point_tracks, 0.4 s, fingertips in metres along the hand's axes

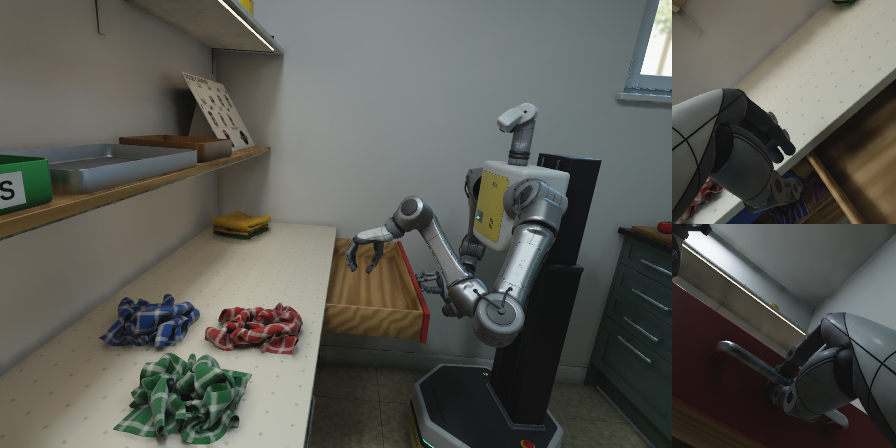R 324 236 1505, -100 -3 3, 2 -97 -26, 0, tips 18 46 133, 25 54 135, 4 46 132, -12 51 130. L 78 129 1118, -20 94 28, 96 25 -15, 26, tips 15 -30 134, 25 -72 136, 7 -72 135, -11 -72 132. Base. Camera 1313, 7 -96 -26
0: (445.1, 282.3, 1.501)
1: (414.9, 283.7, 1.508)
2: (415.3, 279.1, 1.503)
3 thumb: (0.018, 0.046, 0.133)
4 index: (0.025, 0.054, 0.135)
5 middle: (0.004, 0.046, 0.132)
6 ring: (-0.012, 0.051, 0.130)
10: (369.9, 228.5, 1.084)
11: (368.3, 267.9, 1.114)
12: (353.5, 263.8, 1.121)
13 thumb: (0.015, -0.030, 0.134)
14 index: (0.025, -0.072, 0.136)
15 middle: (0.007, -0.072, 0.135)
16 ring: (-0.011, -0.072, 0.132)
base: (0.000, 0.000, 0.000)

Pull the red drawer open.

0: (444.7, 282.2, 1.502)
1: (414.6, 283.7, 1.509)
2: (414.9, 279.0, 1.503)
3 thumb: (0.022, 0.080, 0.114)
4 index: (0.020, 0.033, 0.125)
5 middle: (0.005, 0.042, 0.130)
6 ring: (-0.011, 0.049, 0.129)
10: (370.5, 228.3, 1.083)
11: (368.8, 267.6, 1.114)
12: (354.0, 263.6, 1.121)
13 thumb: (0.015, -0.029, 0.134)
15 middle: (0.007, -0.072, 0.136)
